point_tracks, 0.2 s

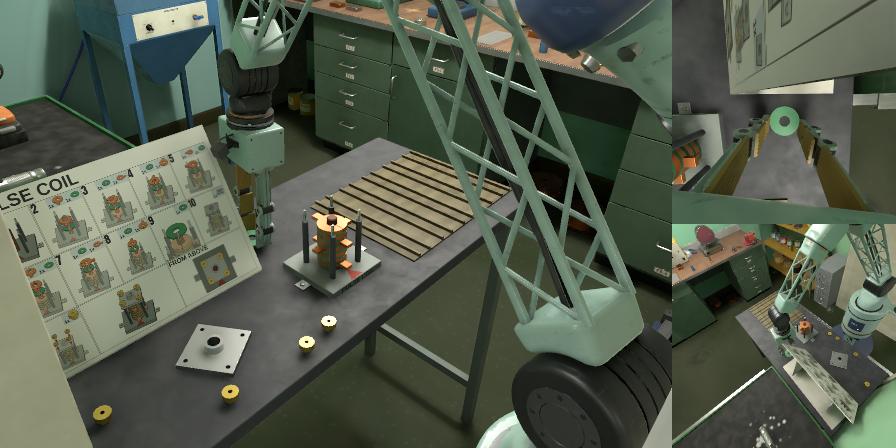R -171 9 1198, -4 85 53, -59 -45 67, 56. Base. Camera 693, 0 -83 -55
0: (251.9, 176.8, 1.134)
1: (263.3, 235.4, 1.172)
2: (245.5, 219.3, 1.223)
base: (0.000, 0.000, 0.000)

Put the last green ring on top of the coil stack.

0: (251.5, 173.3, 1.130)
1: (261.9, 231.2, 1.171)
2: (246.2, 217.2, 1.216)
